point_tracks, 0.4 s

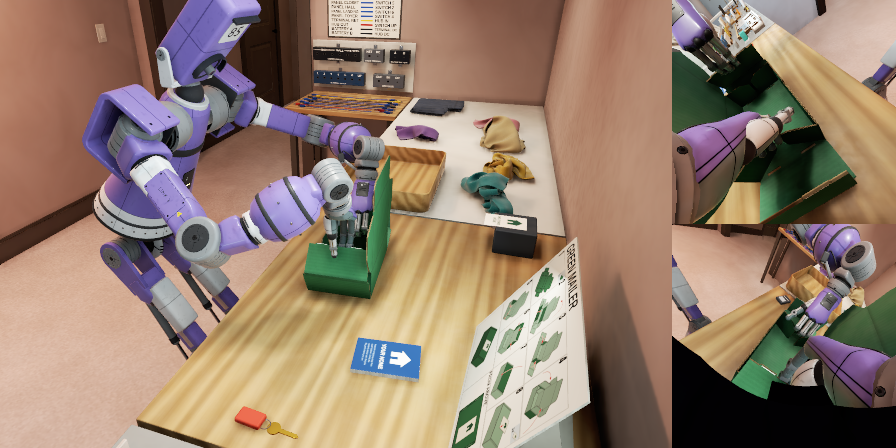R -1 62 1126, -2 94 33, 25 -31 92, 0, tips 15 39 125, 22 53 126, 4 54 125, -13 54 123. L 66 4 1381, 8 76 65, 25 -64 73, 0, tips 64 -96 80, 23 -81 104, 5 -84 111, -13 -79 106. Base. Camera 701, -1 -89 -46
0: (335.6, 200.4, 1.086)
1: (333.3, 250.8, 1.116)
2: (335.4, 247.8, 1.135)
3: (0.015, 0.039, 0.125)
4: (0.022, 0.053, 0.126)
5: (0.004, 0.054, 0.125)
6: (-0.013, 0.054, 0.123)
10: (355.9, 191.0, 1.303)
11: (358.7, 222.1, 1.388)
12: (357.3, 226.6, 1.373)
13: (0.064, -0.096, 0.080)
14: (0.023, -0.081, 0.104)
15: (0.005, -0.084, 0.111)
16: (-0.013, -0.079, 0.106)
base: (0.000, 0.000, 0.000)

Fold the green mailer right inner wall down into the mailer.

0: (337.0, 199.2, 1.093)
1: (334.5, 249.5, 1.122)
2: (336.9, 245.9, 1.143)
3: (0.015, 0.037, 0.125)
4: (0.022, 0.054, 0.126)
5: (0.004, 0.056, 0.125)
6: (-0.013, 0.056, 0.123)
10: (356.5, 194.4, 1.309)
11: (358.9, 224.2, 1.396)
12: (357.4, 228.8, 1.382)
14: (0.024, -0.080, 0.106)
16: (-0.015, -0.076, 0.106)
